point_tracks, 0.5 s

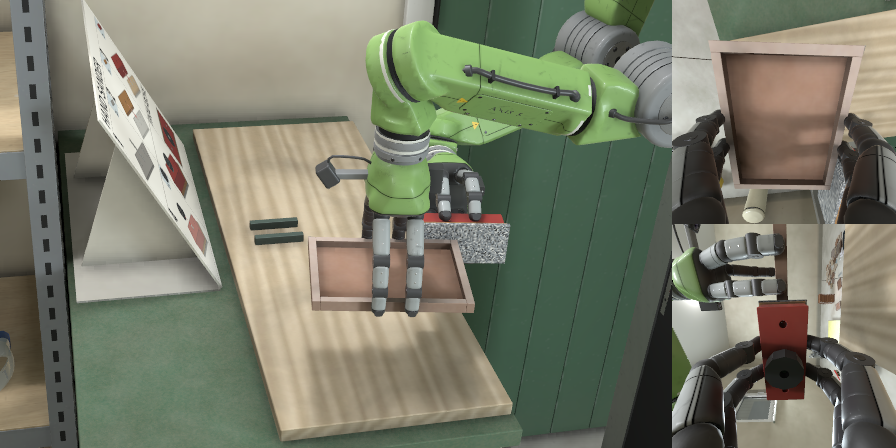R 149 10 1379, 6 52 -85, -5 86 52, 39, tips 18 -27 145, 18 28 146, -18 28 146, -18 -27 145. L 61 51 1287, -6 86 51, -6 -52 85, 126, tips 18 73 146, 18 -71 146, -18 -72 146, -18 72 146. Base. Camera 870, 6 -85 -52
0: (442.1, 183.9, 1.481)
1: (458.7, 210.9, 1.364)
2: (453.7, 251.5, 1.394)
3: (0.018, -0.027, 0.145)
4: (0.018, 0.028, 0.146)
5: (-0.018, 0.028, 0.146)
6: (-0.018, -0.027, 0.145)
10: (397.2, 175.5, 1.225)
11: (382.2, 233.7, 1.349)
12: (394.6, 304.0, 1.224)
13: (0.018, 0.073, 0.146)
14: (0.018, -0.071, 0.146)
15: (-0.018, -0.072, 0.146)
16: (-0.018, 0.072, 0.146)
base: (0.000, 0.000, 0.000)

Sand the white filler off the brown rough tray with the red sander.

0: (468.3, 182.4, 1.481)
1: (486.6, 214.4, 1.367)
2: (482.3, 244.8, 1.390)
3: (0.018, 0.007, 0.130)
4: (0.019, -0.020, 0.119)
5: (-0.017, -0.020, 0.120)
6: (-0.017, 0.019, 0.121)
10: (401.4, 172.9, 1.227)
11: (385.8, 233.5, 1.346)
12: (399.0, 297.9, 1.232)
13: (0.018, 0.035, 0.151)
14: (0.018, -0.006, 0.145)
15: (-0.018, -0.008, 0.145)
16: (-0.018, -0.001, 0.142)
